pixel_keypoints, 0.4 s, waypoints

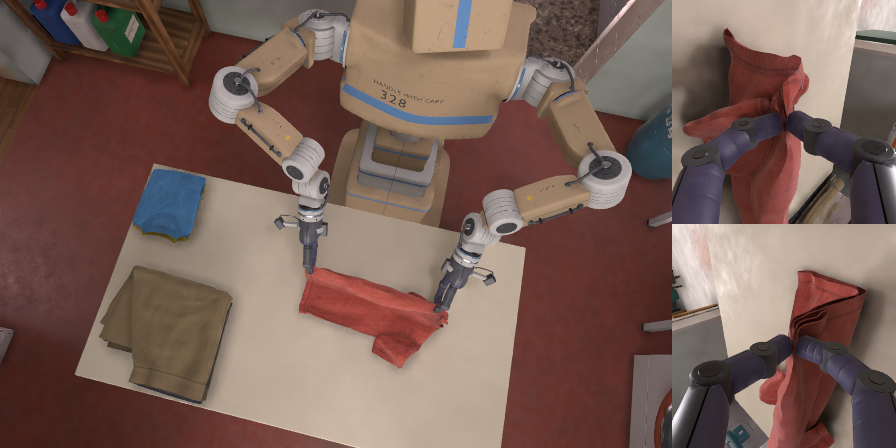R -64 113 1142, -3 88 47, 16 -46 87, 0, tips 0 -1 144, 0 15 145. L 250 203 1121, -31 81 49, -16 47 -87, 0, tips 0 9 143, 0 -7 143. Base. Camera 1263, 0 -27 -96

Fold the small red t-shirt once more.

R474504493473571490474565490t500525482i500460476 L622567491600628488599620488t500476486i500532479 B500500500
